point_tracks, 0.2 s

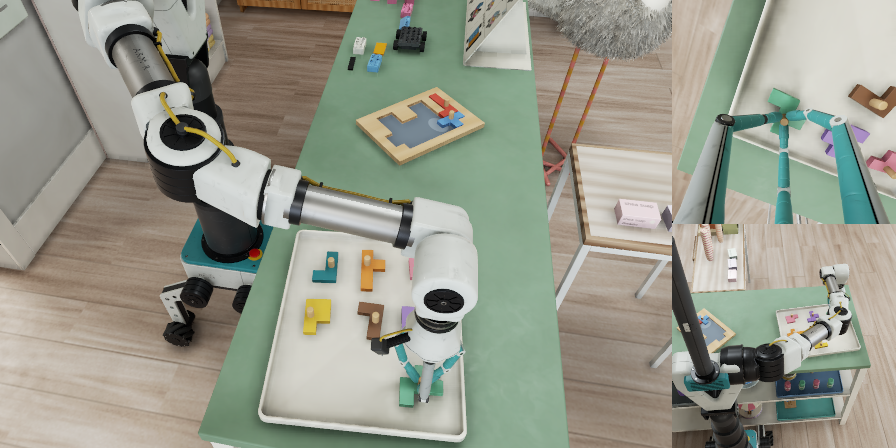R 141 257 848, 3 66 75, 19 -74 65, 7, tips 0 -9 198, 9 5 198, -9 5 198. Base. Camera 1660, -3 -66 -75
0: (429.0, 344.7, 0.759)
1: (420.4, 388.6, 0.839)
2: (421.8, 372.9, 0.857)
3: (0.000, -0.009, 0.198)
4: (0.009, 0.005, 0.198)
5: (-0.009, 0.005, 0.198)
base: (0.000, 0.000, 0.000)

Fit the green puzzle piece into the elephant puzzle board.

0: (429.7, 341.6, 0.752)
1: (421.3, 383.9, 0.835)
2: (422.3, 372.4, 0.848)
3: (0.000, 0.001, 0.194)
4: (-0.007, -0.004, 0.191)
5: (0.008, -0.005, 0.191)
